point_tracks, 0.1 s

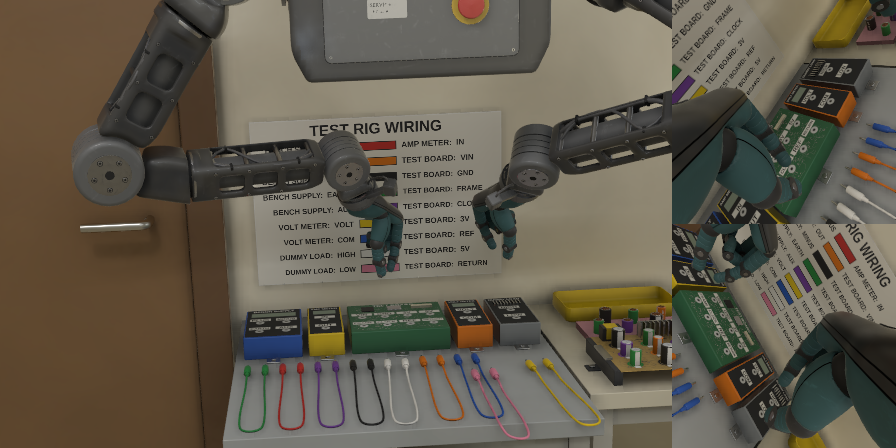R 263 36 1516, 21 84 50, -48 -36 80, 13, tips 15 27 124, 15 66 125, 6 44 74, -10 40 66. L 84 71 1574, 4 97 23, -51 22 -83, 6, tips 15 -31 125, 15 -61 125, 6 -44 74, -10 -40 66. Base. Camera 610, -4 -97 -23
0: (488.6, 181.6, 1.456)
1: (504.8, 249.5, 1.503)
2: (492.1, 241.8, 1.529)
3: (0.015, 0.027, 0.124)
4: (0.015, 0.066, 0.125)
5: (0.006, 0.044, 0.074)
6: (-0.010, 0.040, 0.066)
10: (383.4, 194.9, 1.546)
11: (381.4, 267.2, 1.563)
12: (388.8, 263.2, 1.585)
13: (0.015, -0.031, 0.125)
14: (0.015, -0.061, 0.125)
15: (0.006, -0.044, 0.074)
16: (-0.010, -0.040, 0.066)
base: (0.000, 0.000, 0.000)

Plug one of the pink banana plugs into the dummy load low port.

0: (492.1, 189.8, 1.421)
1: (510.0, 253.6, 1.481)
2: (494.6, 245.8, 1.504)
4: (0.015, 0.067, 0.125)
10: (399.7, 200.6, 1.536)
11: (396.7, 273.2, 1.553)
12: (405.6, 269.2, 1.574)
13: (0.015, -0.031, 0.124)
14: (0.015, -0.062, 0.126)
